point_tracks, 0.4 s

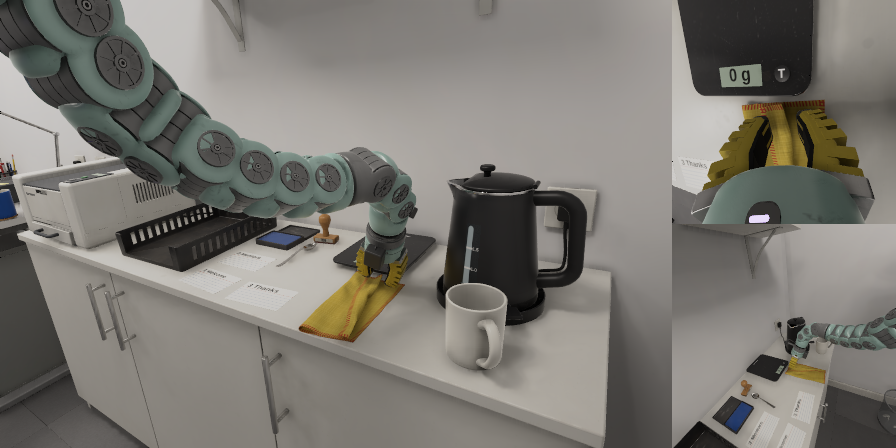R 86 94 778, -2 73 68, 88 33 -33, 30. Camera 380, -7 -94 -32
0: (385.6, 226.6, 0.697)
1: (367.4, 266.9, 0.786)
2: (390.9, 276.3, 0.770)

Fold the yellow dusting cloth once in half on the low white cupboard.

0: (361.1, 210.0, 0.707)
1: (357.1, 258.5, 0.787)
2: (379.8, 263.4, 0.765)
